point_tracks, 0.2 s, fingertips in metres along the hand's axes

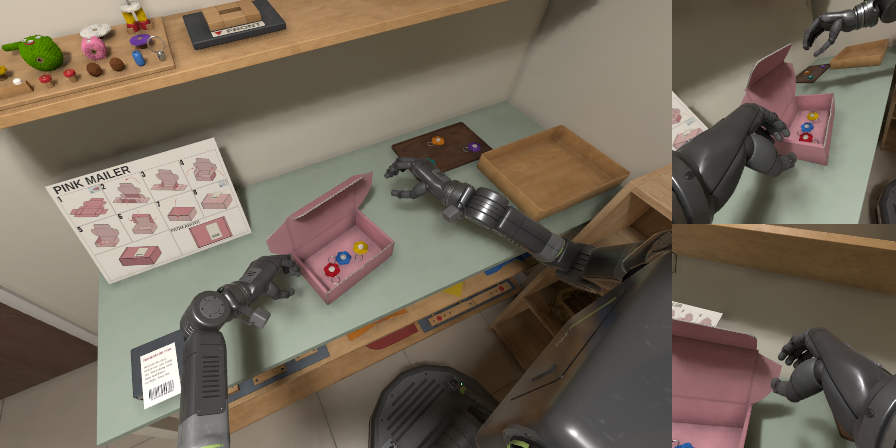R 142 -101 803, -68 14 72, -30 -95 -10, 30, tips 15 24 124, 21 69 125, 4 69 125, -12 70 122, -27 72 109. L -101 134 744, 48 35 80, -21 93 -29, 27, tips 15 -26 124, 21 -68 126, 4 -69 125, -12 -70 121, -28 -72 110. Base. Camera 1640, -4 -59 -80
0: (435.9, 169.9, 0.717)
1: (395.0, 192.0, 0.806)
2: (389.3, 172.5, 0.801)
3 thumb: (0.015, 0.024, 0.124)
4 index: (0.021, 0.069, 0.125)
5 middle: (0.004, 0.069, 0.125)
6 ring: (-0.012, 0.070, 0.122)
7 little: (-0.027, 0.072, 0.109)
10: (256.1, 268.5, 0.648)
11: (288.7, 291.3, 0.737)
12: (293.8, 271.0, 0.751)
13 thumb: (0.015, -0.026, 0.124)
14 index: (0.021, -0.068, 0.126)
15 middle: (0.004, -0.069, 0.125)
16 ring: (-0.012, -0.070, 0.121)
17 little: (-0.028, -0.072, 0.110)
base: (0.000, 0.000, 0.000)

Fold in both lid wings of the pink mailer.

0: (440.8, 165.4, 0.736)
1: (399.1, 190.5, 0.816)
2: (393.5, 171.5, 0.815)
10: (247.5, 272.2, 0.644)
11: (286.5, 290.7, 0.733)
12: (288.4, 268.6, 0.747)
13 thumb: (0.015, -0.024, 0.125)
14 index: (0.021, -0.069, 0.126)
15 middle: (0.004, -0.069, 0.126)
